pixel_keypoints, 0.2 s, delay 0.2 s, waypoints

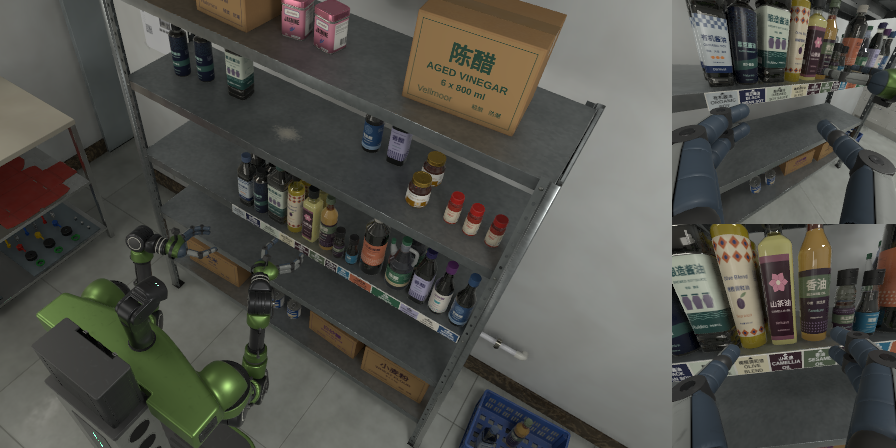R -169 90 1838, 59 -57 57, 80 48 -35, 99, tips 0 -59 146, 12 58 146, -12 58 146. L -450 57 1878, 90 -19 39, 40 70 -59, 75, tips 0 46 146, 12 -46 146, -12 -46 146. Base. Camera 2442, 8 -67 -74

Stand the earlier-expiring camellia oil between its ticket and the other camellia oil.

done
